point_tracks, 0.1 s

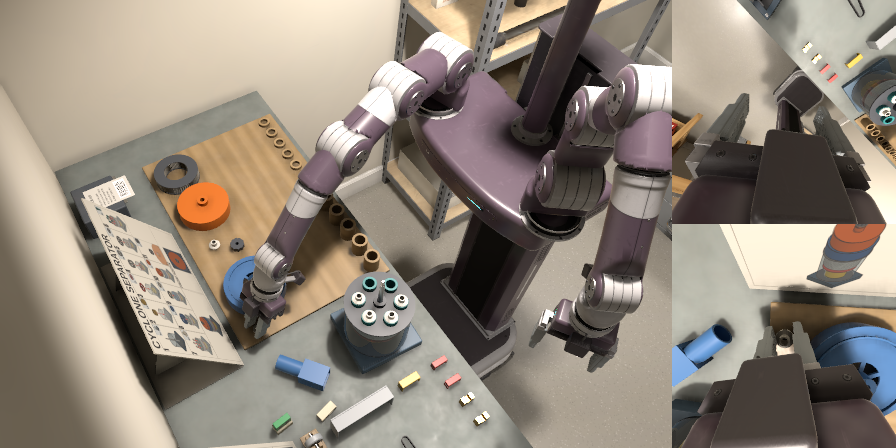R -186 238 1382, -26 73 63, -71 -58 39, 27. L 403 224 1057, -1 57 82, -90 -36 24, 94. Base. Camera 1313, 1 -57 -82
0: (263.9, 291.7, 1.307)
1: (261.2, 332.5, 1.373)
2: (247.9, 319.4, 1.391)
10: (587.1, 319.7, 0.958)
11: (531.3, 336.3, 1.070)
12: (595.1, 363.0, 1.043)
base: (0.000, 0.000, 0.000)

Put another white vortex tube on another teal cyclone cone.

0: (263.9, 291.7, 1.307)
1: (257.5, 328.8, 1.379)
2: (251.8, 323.1, 1.386)
10: (586.9, 319.9, 0.958)
11: (531.1, 336.5, 1.070)
12: (594.9, 363.1, 1.043)
